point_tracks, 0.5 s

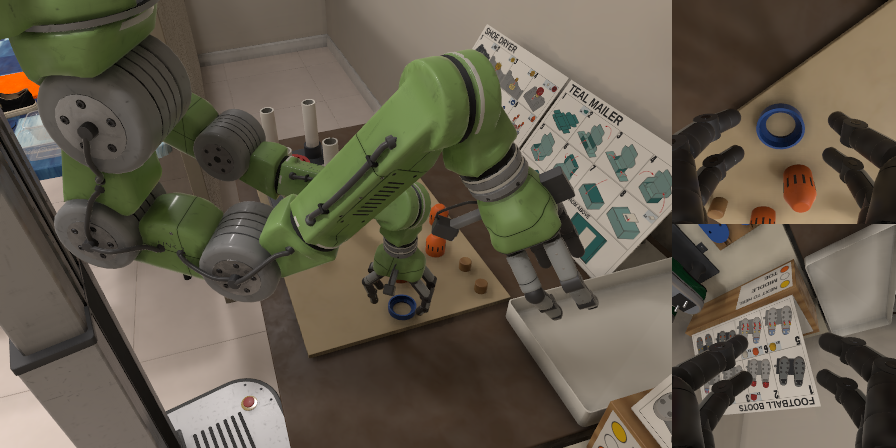R 251 58 562, 61 67 43, 18 -64 75, 60, tips 18 -38 147, 18 38 147, -18 38 147, -18 -38 147. L 125 144 1009, 7 70 71, -94 -19 29, 74, tips 18 45 146, 18 -45 146, -18 -45 146, -18 45 146. Base. Camera 839, -6 -76 -65
0: (513.4, 201.0, 0.510)
1: (568.9, 303.5, 0.532)
2: (557.9, 251.3, 0.591)
3: (0.018, -0.038, 0.147)
4: (0.018, 0.038, 0.147)
5: (-0.018, 0.038, 0.147)
6: (-0.018, -0.038, 0.147)
10: (399.0, 256.4, 0.923)
11: (375.3, 290.2, 1.022)
12: (421.5, 301.4, 0.995)
13: (0.018, 0.045, 0.146)
14: (0.018, -0.045, 0.146)
15: (-0.018, -0.045, 0.146)
16: (-0.018, 0.045, 0.146)
base: (0.000, 0.000, 0.000)

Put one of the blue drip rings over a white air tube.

0: (512.6, 200.3, 0.510)
1: (568.1, 302.8, 0.532)
2: (557.1, 250.5, 0.592)
10: (399.7, 260.4, 0.929)
11: (376.8, 294.3, 1.027)
12: (422.9, 305.3, 0.999)
